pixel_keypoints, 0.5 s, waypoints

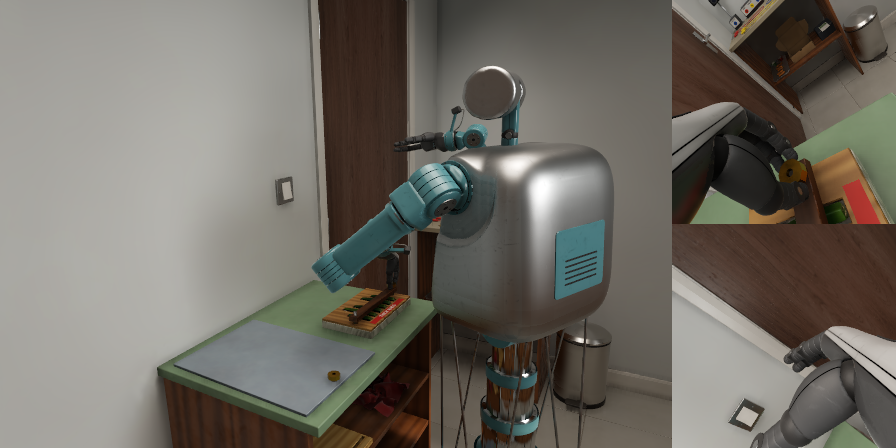R 212 -256 1506, -98 11 -15, -15 0 99, 96, tips 15 -12 123, 21 106 124, 4 106 125. L 177 190 1525, 3 97 23, -31 22 -93, 22, tips 16 -28 125, 24 -66 125, 6 -64 125. Base. Camera 615, -4 -97 -23

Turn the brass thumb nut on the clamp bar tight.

R601374500571373500560383500 L553533500549587512557585490t499487497i499506499m500504499 B499500500
